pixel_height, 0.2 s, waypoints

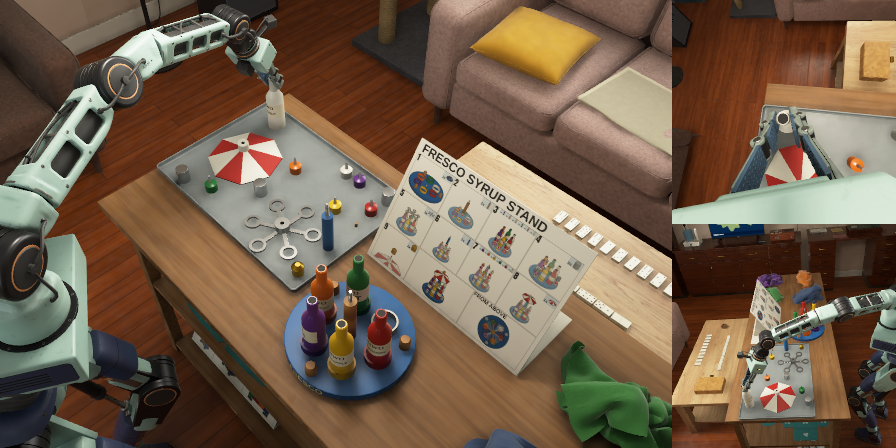R -171 1027 1363, 22 86 45, 90 0 -45, 20. Base. Camera 1184, -1 76 65, 100 1 0

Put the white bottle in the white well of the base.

R271078162500500500480
